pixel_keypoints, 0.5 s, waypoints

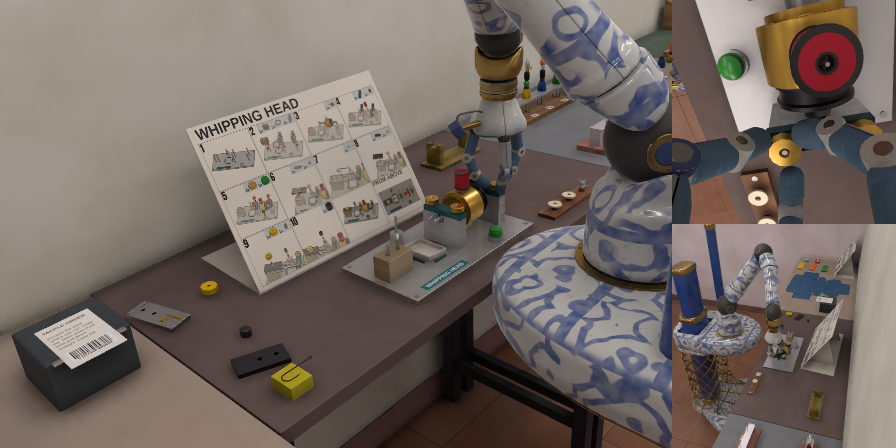R 276 -74 1192, 9 89 44, -5 -44 90, 23, tips 0 -19 145, 20 3 144, -14 15 145. Base. Camera 581, -9 -89 -45

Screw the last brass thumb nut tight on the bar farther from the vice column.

R660334500664441503654428498t500498501i500508502m502492502 B500500500
